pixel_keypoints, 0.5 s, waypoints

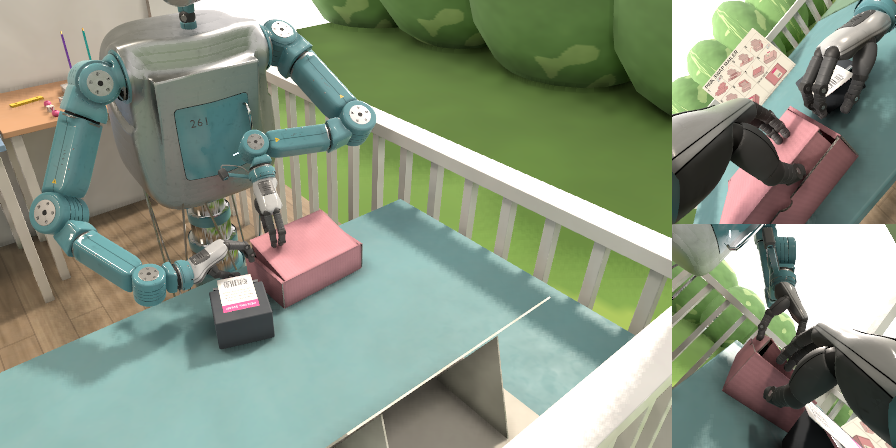R -219 95 1303, 62 32 72, 54 -84 -10, 37, tips 15 19 124, 22 71 125, 4 71 125. L -154 31 1345, 9 90 43, -41 -36 84, 45, tips 16 -17 124, 21 -77 125, 4 -77 125. Base. Camera 1628, -2 -84 -55

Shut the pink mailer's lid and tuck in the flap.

R338533459375574462390539461t500500500i499503500m500503500 L434466492432515505440536515t499498500i500501500m500501500 B500500500
